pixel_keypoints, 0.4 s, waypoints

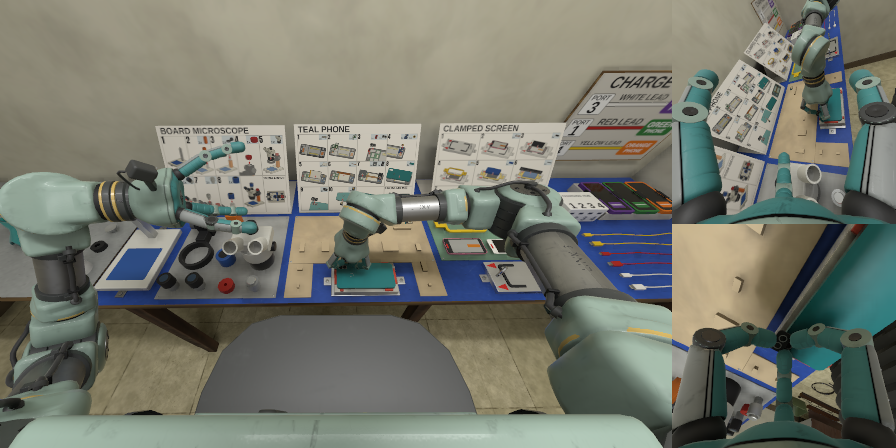R 28 107 641, -11 55 83, 1 83 -55, 16, tips 0 -18 132, 14 8 131, -13 8 131. L -168 -50 400, 90 -10 43, 38 68 -63, 142, tips 0 82 147, 71 -41 147, -71 -41 147. Base. Head 0 49. Camera 600, 0 -66 -75

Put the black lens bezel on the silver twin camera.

R507526511506557491506568500t500503498i499497499m501497499 L323462503 B500500500 E499499
